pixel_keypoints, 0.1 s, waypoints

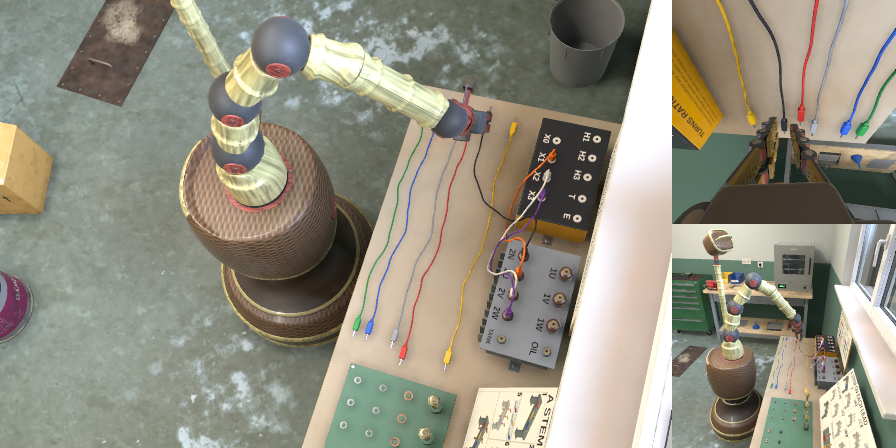R 351 -249 1914, 41 -10 91, -90 -19 39, 19. Camera 1788, -17 -36 -92

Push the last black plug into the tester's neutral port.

R629348508650350507635347508
